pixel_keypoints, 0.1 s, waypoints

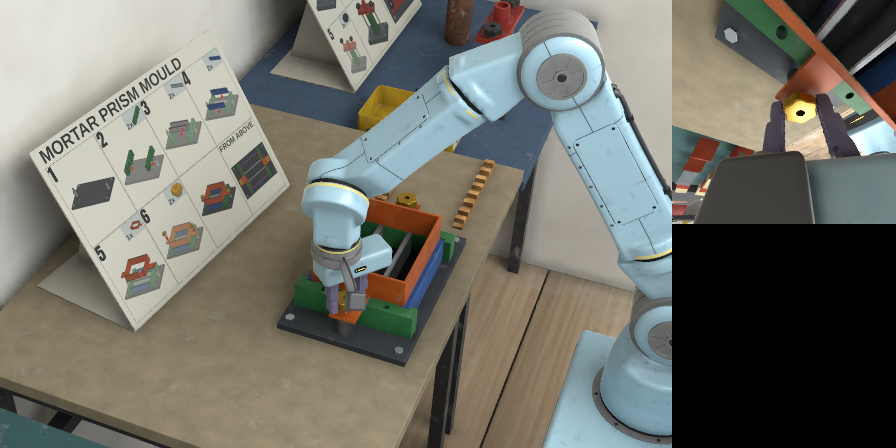R 0 111 1481, -1 78 62, 88 -29 37, 32. Camera 1893, 2 -78 -63

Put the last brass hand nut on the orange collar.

R499516502484616506512609498
